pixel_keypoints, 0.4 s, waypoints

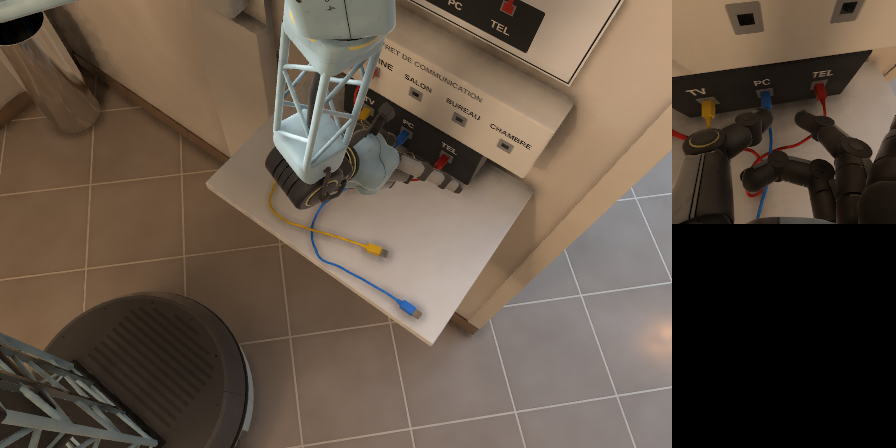R 109 -133 955, 55 -21 81, 66 70 -27, 24, tips 0 -25 175, 30 125 156, 0 23 178, -30 -26 120. Camera 1780, 2 -42 -91

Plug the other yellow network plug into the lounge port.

R483418479533419465539448461t500500500i500501499m500500500r500500501
